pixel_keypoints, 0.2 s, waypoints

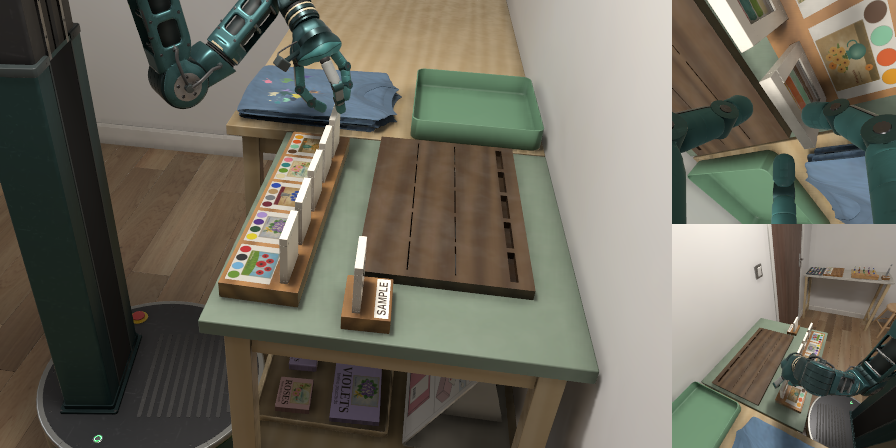R -5 -236 1270, 31 82 49, -35 -38 86, 46, tips 0 -35 153, 21 12 152, -30 17 153. Base. Camera 649, 3 -83 -56

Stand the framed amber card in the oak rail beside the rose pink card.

R437207492480287482469283489t500500500i500500499m499501500 B500500500
